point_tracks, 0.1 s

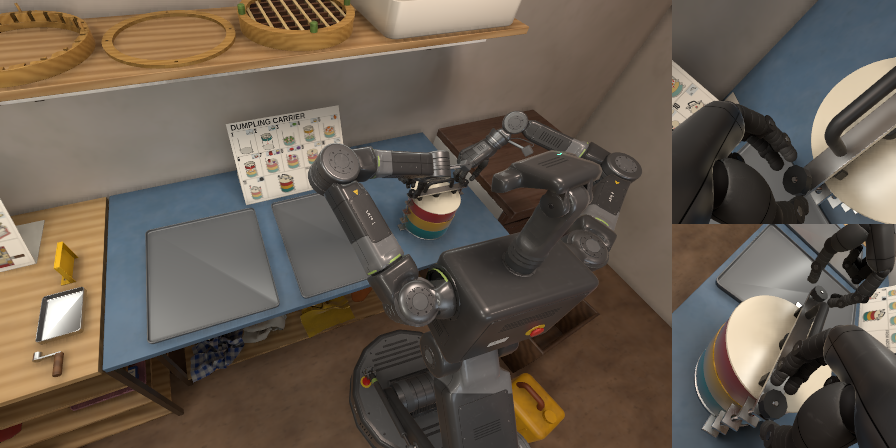R 444 -152 1153, -5 62 78, -94 24 -25, 31, tips 14 24 125, 24 70 126, 7 70 125, -10 40 66, -22 40 59. L 252 -112 1107, -4 63 78, 17 77 -61, 31, tips 15 -24 125, 24 -70 125, 7 -70 125, -10 -40 64, -21 -39 59. Base. Camera 985, 5 -62 -78
0: (479.0, 150.3, 1.059)
1: (471.8, 176.7, 1.159)
2: (459.2, 179.8, 1.146)
3: (0.014, 0.024, 0.125)
4: (0.024, 0.070, 0.126)
5: (0.007, 0.070, 0.125)
6: (-0.010, 0.040, 0.066)
7: (-0.022, 0.040, 0.059)
10: (421.0, 160.4, 1.014)
11: (414.6, 194.3, 1.092)
12: (409.7, 183.3, 1.123)
13: (0.015, -0.024, 0.125)
14: (0.024, -0.070, 0.125)
15: (0.007, -0.070, 0.125)
16: (-0.010, -0.040, 0.064)
17: (-0.021, -0.039, 0.059)
base: (0.000, 0.000, 0.000)

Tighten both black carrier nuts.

0: (479.1, 150.0, 1.059)
1: (468.8, 174.1, 1.166)
2: (462.2, 181.9, 1.140)
3: (0.014, 0.023, 0.125)
10: (421.3, 160.3, 1.014)
11: (417.9, 193.1, 1.096)
12: (406.4, 184.3, 1.119)
14: (0.024, -0.069, 0.125)
16: (-0.010, -0.040, 0.066)
